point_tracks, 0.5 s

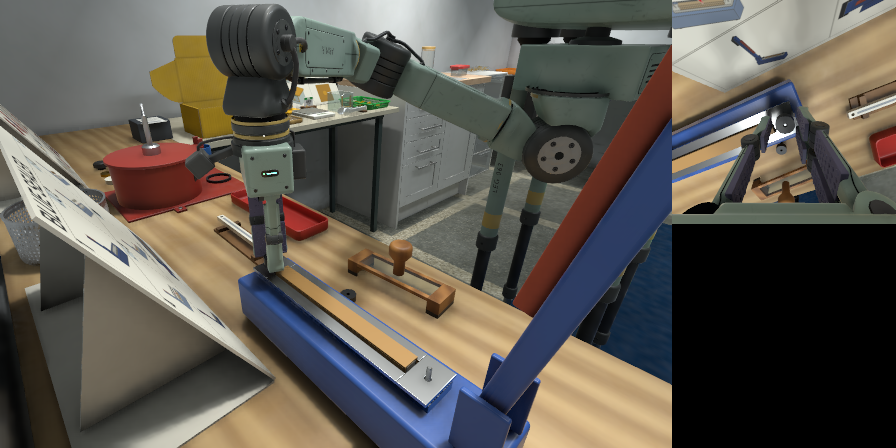R -84 34 486, 0 89 46, -31 -44 84, 31. Base. Camera 1161, 0 -89 -46
0: (263.4, 161.2, 0.431)
1: (274.7, 258.9, 0.465)
2: (268.3, 239.7, 0.508)
base: (0.000, 0.000, 0.000)

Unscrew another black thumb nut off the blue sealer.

0: (262.6, 160.6, 0.432)
1: (253.6, 255.1, 0.472)
2: (287.2, 242.1, 0.501)
